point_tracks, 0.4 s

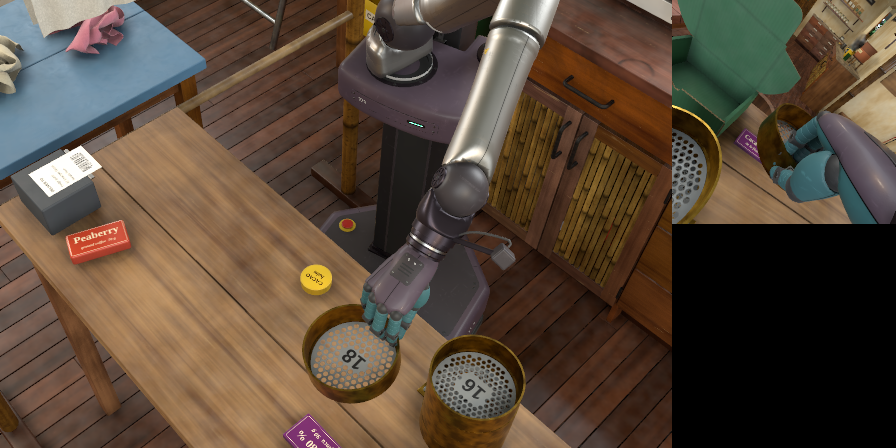R 86 161 1177, -10 72 69, -66 47 -59, 0, tips 18 41 123, 20 55 125, 4 48 124, -13 48 121, -27 50 110. Camera 1212, 1 -63 -78
0: (407.3, 277.7, 1.095)
1: (398.0, 329.3, 1.183)
2: (389.5, 336.8, 1.171)
3: (0.018, 0.041, 0.123)
4: (0.020, 0.055, 0.125)
5: (0.004, 0.048, 0.124)
6: (-0.013, 0.048, 0.121)
7: (-0.027, 0.050, 0.110)

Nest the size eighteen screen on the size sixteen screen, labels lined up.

0: (499.6, 274.2, 1.054)
1: (483.5, 326.5, 1.144)
2: (474.5, 333.6, 1.133)
3: (0.014, 0.067, 0.109)
4: (0.020, 0.037, 0.117)
5: (0.005, 0.042, 0.120)
6: (-0.013, 0.048, 0.122)
7: (-0.027, 0.048, 0.109)
